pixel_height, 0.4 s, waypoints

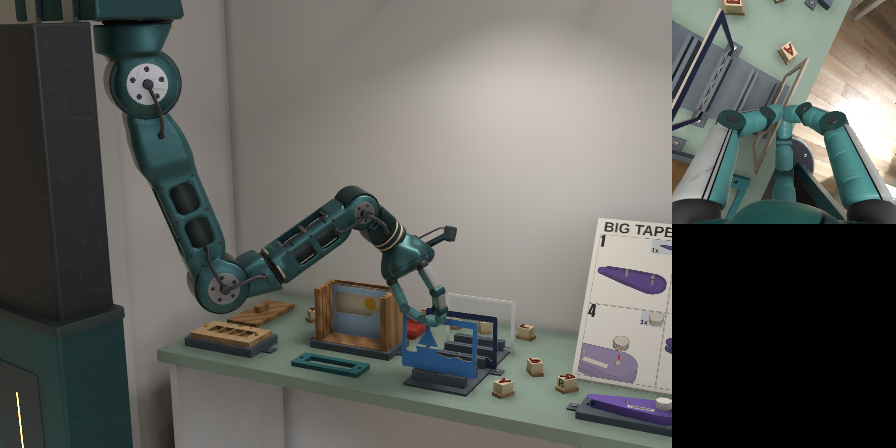R 164 516 1516, 45 85 -29, -49 -4 -87, 0, tips 0 -9 152, 6 3 150, -5 3 150. Camera 642, -1 22 98, 100 2 0

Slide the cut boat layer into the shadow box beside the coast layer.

R432269210501500499536t500530478i470481472m530481472
